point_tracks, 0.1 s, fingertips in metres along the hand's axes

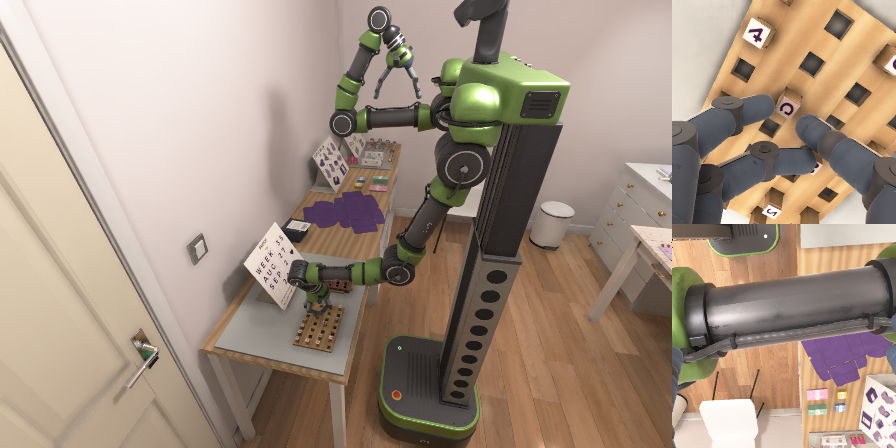R 217 -460 1114, 4 83 56, -98 -9 20, 126, tips 0 -75 146, 12 74 147, -12 74 147. L -74 349 1234, -7 81 58, 98 -6 21, 0, tips 0 16 145, 12 -14 146, -12 12 128. Base. Camera 1831, -3 -83 -56
0: (398.8, 55.0, 1.047)
1: (417.4, 93.3, 1.099)
2: (375.6, 93.0, 1.129)
3 thumb: (0.000, -0.075, 0.146)
4 index: (0.012, 0.074, 0.147)
5 middle: (-0.012, 0.074, 0.147)
10: (317.3, 290.8, 1.165)
11: (318.6, 311.5, 1.236)
12: (313.5, 312.2, 1.232)
13 thumb: (0.000, 0.016, 0.145)
14 index: (0.012, -0.014, 0.146)
15 middle: (-0.012, 0.012, 0.128)
base: (0.000, 0.000, 0.000)

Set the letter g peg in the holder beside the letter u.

0: (398.7, 55.0, 1.048)
1: (417.3, 93.4, 1.100)
2: (375.5, 93.0, 1.129)
10: (317.4, 293.4, 1.173)
11: (318.7, 313.9, 1.244)
12: (313.7, 314.5, 1.240)
14 index: (0.012, -0.015, 0.146)
